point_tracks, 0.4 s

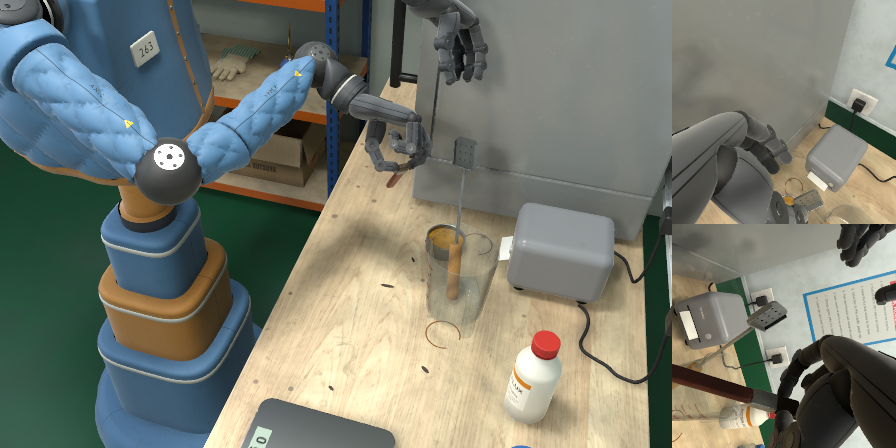R 112 -85 1064, 21 98 6, 97 -20 -16, 5, tips 17 30 107, 25 58 109, 6 45 64, -13 42 57. L 199 -239 1049, 15 97 20, -70 25 -67, 45, tips 17 -16 123, 26 -78 125, 6 -78 125, -15 -78 121. Camera 1834, 0 -74 -68
0: (389.3, 95.7, 1.056)
1: (396.9, 171.4, 1.066)
2: (412.5, 168.1, 1.062)
3: (0.017, 0.030, 0.107)
4: (0.025, 0.058, 0.109)
5: (0.006, 0.045, 0.064)
6: (-0.013, 0.042, 0.057)
10: (452.2, -7.0, 1.025)
11: (449.0, 73.8, 1.027)
12: (472.3, 70.0, 1.071)
13: (0.017, -0.016, 0.123)
14: (0.026, -0.078, 0.125)
15: (0.006, -0.078, 0.125)
16: (-0.015, -0.078, 0.121)

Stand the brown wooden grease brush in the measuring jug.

0: (418.1, 101.7, 1.020)
1: (437.1, 176.1, 0.999)
2: (449.8, 172.0, 0.999)
3: (0.019, 0.040, 0.103)
4: (0.024, 0.046, 0.103)
10: (452.3, -6.8, 1.024)
11: (449.0, 74.0, 1.027)
12: (472.4, 70.1, 1.071)
13: (0.017, -0.016, 0.124)
15: (0.006, -0.077, 0.125)
16: (-0.016, -0.078, 0.121)
